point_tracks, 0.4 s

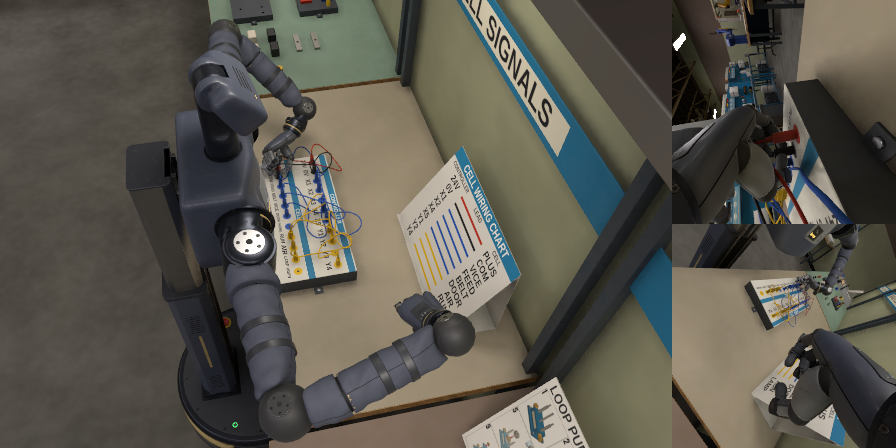R 168 218 1218, 20 46 86, -57 -66 49, 13, tips 18 27 107, 18 67 107, 7 43 74, -10 40 66, -22 39 60. L -174 -144 1787, 13 99 -1, 98 -13 16, 0, tips 13 -36 105, 18 -56 109, 7 -45 63, -10 -43 55, -22 -42 51. Base. Camera 1385, 1 -61 -79
0: (410.9, 308.9, 1.115)
1: (421.4, 334.3, 1.210)
2: (411.1, 322.4, 1.226)
3: (0.018, 0.027, 0.107)
4: (0.018, 0.067, 0.107)
5: (0.007, 0.043, 0.074)
6: (-0.010, 0.040, 0.066)
7: (-0.022, 0.039, 0.060)
10: (272.5, 136.5, 1.788)
11: (281.0, 175.2, 1.788)
12: (274.4, 176.0, 1.785)
13: (0.013, -0.036, 0.105)
14: (0.018, -0.056, 0.109)
15: (0.007, -0.045, 0.063)
16: (-0.010, -0.043, 0.055)
17: (-0.022, -0.042, 0.051)
base: (0.000, 0.000, 0.000)

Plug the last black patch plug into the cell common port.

0: (411.1, 308.7, 1.115)
1: (421.6, 334.2, 1.210)
2: (411.4, 322.2, 1.227)
4: (0.017, 0.068, 0.107)
10: (272.5, 136.5, 1.787)
11: (282.3, 175.0, 1.789)
12: (273.1, 176.1, 1.784)
13: (0.016, -0.026, 0.106)
14: (0.018, -0.068, 0.107)
15: (0.007, -0.044, 0.069)
16: (-0.010, -0.040, 0.064)
17: (-0.022, -0.041, 0.055)
